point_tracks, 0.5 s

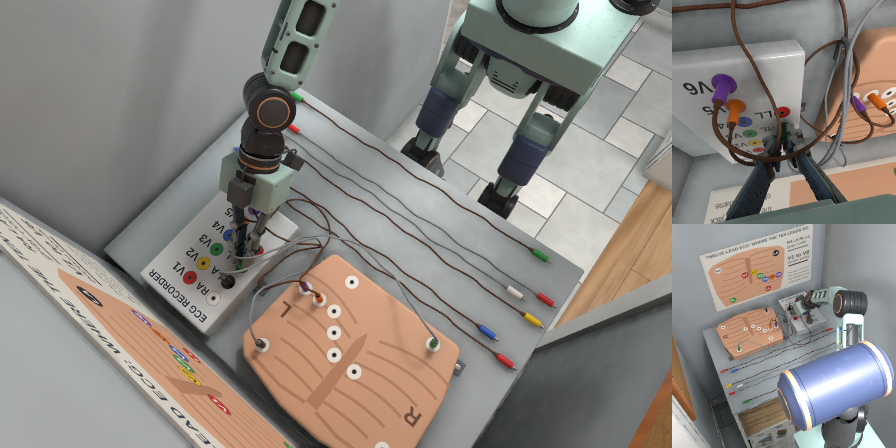R -161 51 806, -24 79 57, 87 43 -24, 10. Base. Camera 828, -5 -39 -92
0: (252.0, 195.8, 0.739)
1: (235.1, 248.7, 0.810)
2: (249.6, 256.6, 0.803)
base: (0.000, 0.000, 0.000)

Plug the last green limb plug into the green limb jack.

0: (252.1, 195.1, 0.738)
1: (231.8, 246.2, 0.811)
2: (253.4, 257.9, 0.800)
